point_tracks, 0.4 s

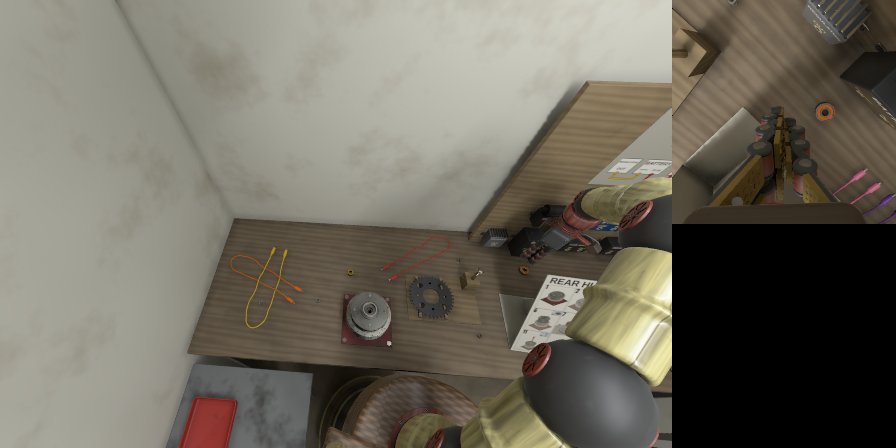R 648 109 904, 0 57 82, 75 -54 38, 0. Base. Camera 973, 0 -57 -82
0: (553.1, 236.4, 0.805)
1: (527.8, 257.3, 0.900)
2: (530.7, 253.8, 0.907)
base: (0.000, 0.000, 0.000)

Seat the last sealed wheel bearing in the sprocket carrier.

0: (552.8, 236.3, 0.806)
1: (524.6, 260.8, 0.893)
2: (533.2, 250.3, 0.916)
